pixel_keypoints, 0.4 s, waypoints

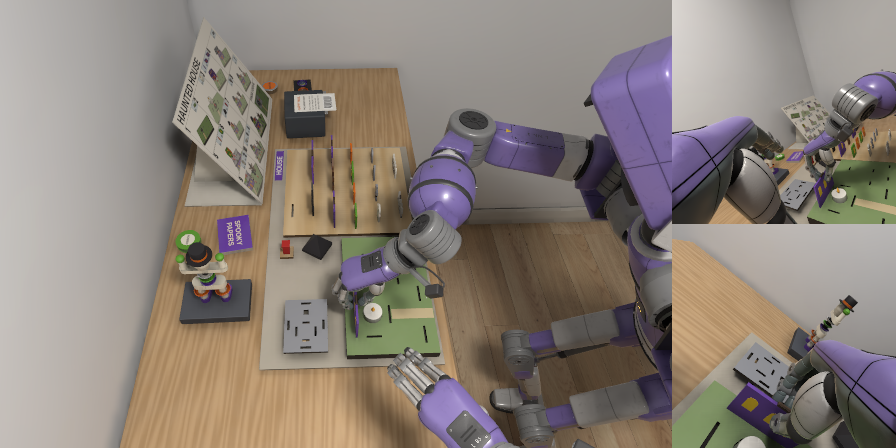R 39 148 909, -9 60 80, -100 -2 -9, 10, tips 15 35 124, 23 60 125, 6 60 125, -10 41 57. L 140 228 658, -10 6 99, 68 73 2, 96, tips 15 12 123, 21 -106 124, 4 -106 125, -13 -107 122. Base. Camera 887, 0 -62 -78

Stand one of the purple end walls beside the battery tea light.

R529557486529607488511607488t500498500i500500500m500500500r500499507 B500500500
